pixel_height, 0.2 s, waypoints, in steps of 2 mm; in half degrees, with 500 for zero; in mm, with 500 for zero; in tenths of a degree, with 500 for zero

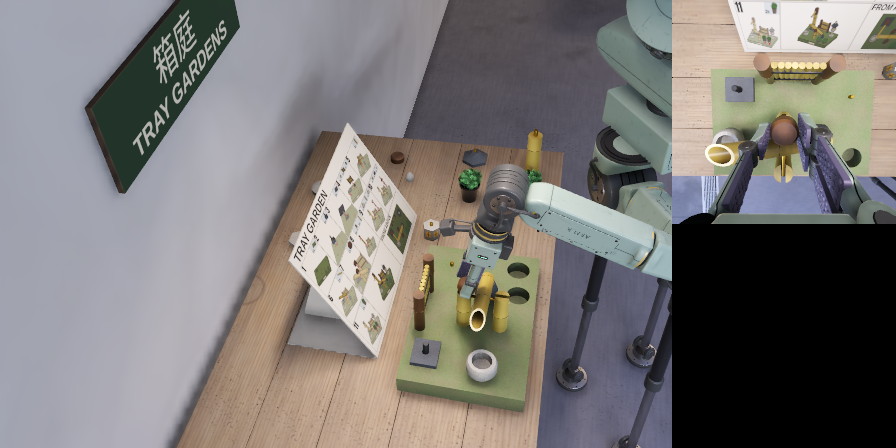R 148 1076 930, -22 97 7, 26 -1 97, 34. Base. Camera 2091, -7 69 72, 100 10 0

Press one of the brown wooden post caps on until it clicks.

R468280507500500500467 B500500500
